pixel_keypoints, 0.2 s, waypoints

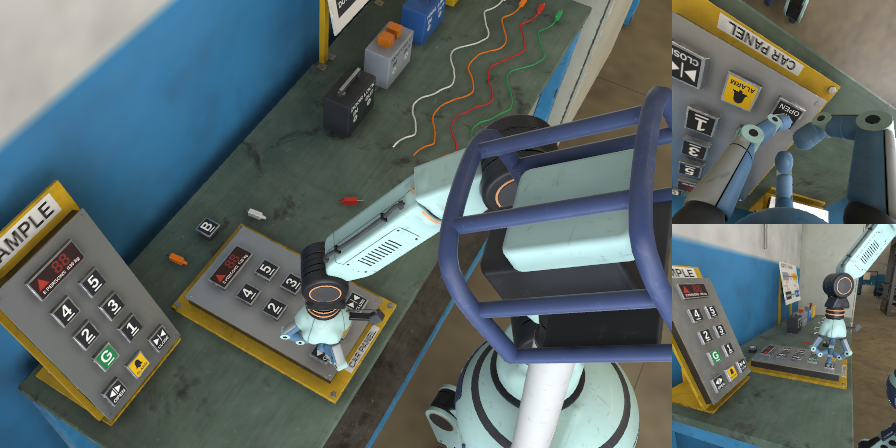R -24 221 1314, -3 58 81, -52 69 -51, 10, tips 0 1 146, 16 10 108, -16 9 108. Base. Camera 1263, 2 -58 -81

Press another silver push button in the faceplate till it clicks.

R466593529471633525463648528t500499501i500500500m500500500 B500500500
